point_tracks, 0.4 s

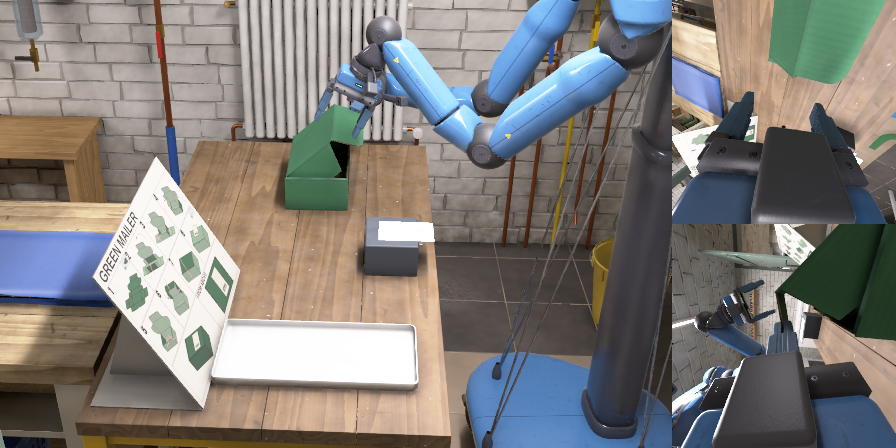R 48 -280 2148, -31 42 -85, -26 83 50, 2. L 3 -223 1914, -43 77 47, 90 39 19, 81. Base. Camera 1008, 0 -86 -51
0: (367.7, 95.3, 2.250)
1: (355.4, 105.6, 2.143)
2: (353.0, 113.6, 2.154)
10: (360.8, 75.3, 1.858)
11: (357.2, 131.0, 1.923)
12: (315.8, 112.2, 1.904)
base: (0.000, 0.000, 0.000)

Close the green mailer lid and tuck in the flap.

0: (358.7, 110.0, 2.273)
1: (351.1, 116.3, 2.159)
2: (345.5, 121.5, 2.167)
10: (354.5, 63.6, 1.926)
11: (358.8, 117.6, 1.992)
12: (316.6, 104.5, 1.979)
